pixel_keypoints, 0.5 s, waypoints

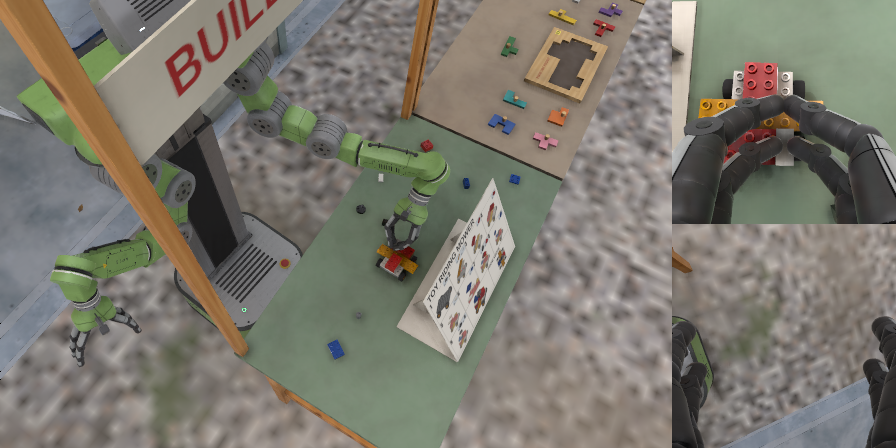R -584 297 1259, -1 76 65, -74 44 -52, 126, tips 18 -74 147, 18 74 147, -18 74 147, -18 -74 147. L 177 57 1462, -35 82 45, -82 -50 28, 0, tips 18 6 146, 18 -7 146, -18 -8 146, -18 11 147. Base. Camera 1387, 0 -48 -87

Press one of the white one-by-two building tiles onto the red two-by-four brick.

R258627500299649500244697500 L575478501556526501561531501t500498499i500503499m500505498r500493498 B500500500
